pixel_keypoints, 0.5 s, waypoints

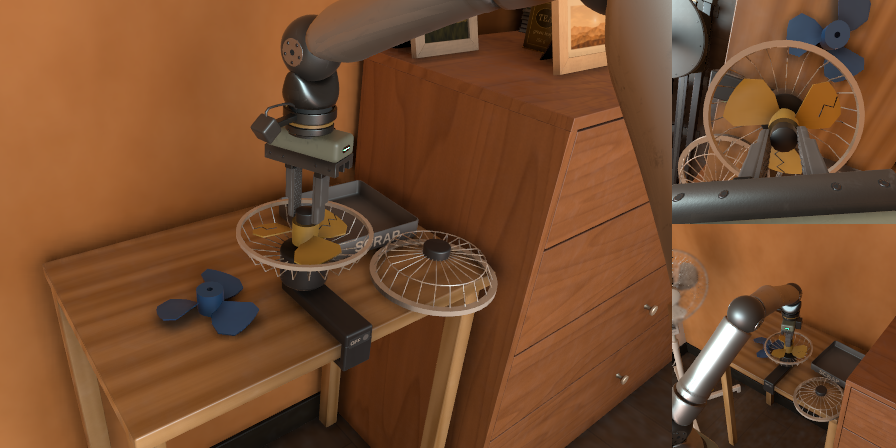R -42 -19 798, -6 87 49, -86 -29 41, 28. Camera 521, 6 -87 -49

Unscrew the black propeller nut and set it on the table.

R473357500476478514462478487
